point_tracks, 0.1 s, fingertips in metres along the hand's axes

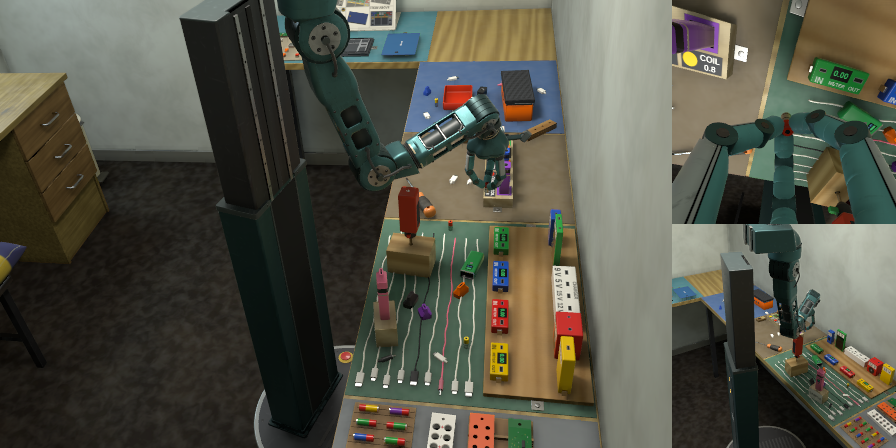R 371 -103 1716, 10 79 61, -44 58 -68, 5, tips 0 -9 151, 13 7 151, -8 5 152. Base. Camera 1148, -10 -79 -61
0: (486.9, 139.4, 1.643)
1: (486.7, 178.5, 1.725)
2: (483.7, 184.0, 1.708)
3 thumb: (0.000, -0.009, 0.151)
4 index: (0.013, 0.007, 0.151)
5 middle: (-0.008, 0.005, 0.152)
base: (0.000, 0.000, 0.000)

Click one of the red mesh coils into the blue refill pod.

0: (492.6, 123.8, 1.672)
1: (492.2, 163.3, 1.752)
2: (489.7, 167.5, 1.739)
3 thumb: (0.000, 0.004, 0.144)
4 index: (-0.005, -0.003, 0.140)
5 middle: (0.009, -0.006, 0.139)
